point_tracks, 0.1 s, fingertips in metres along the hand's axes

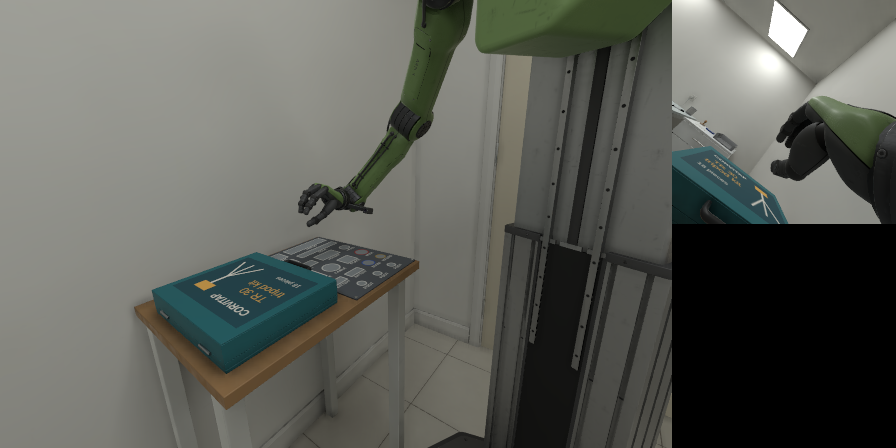R -71 -21 775, -56 67 -50, -25 -70 -66, 28, tips 15 25 125, 23 68 126, 6 68 125, -10 40 66. Base. Camera 1159, -6 -96 -27
0: (333.4, 186.4, 0.835)
1: (310.0, 221.5, 0.791)
2: (304.1, 207.9, 0.759)
3 thumb: (0.015, 0.025, 0.125)
4 index: (0.023, 0.068, 0.126)
5 middle: (0.006, 0.068, 0.125)
6 ring: (-0.010, 0.040, 0.066)
base: (0.000, 0.000, 0.000)

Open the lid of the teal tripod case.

0: (333.4, 187.9, 0.836)
1: (310.1, 223.1, 0.793)
2: (304.2, 209.5, 0.761)
3 thumb: (0.015, 0.026, 0.125)
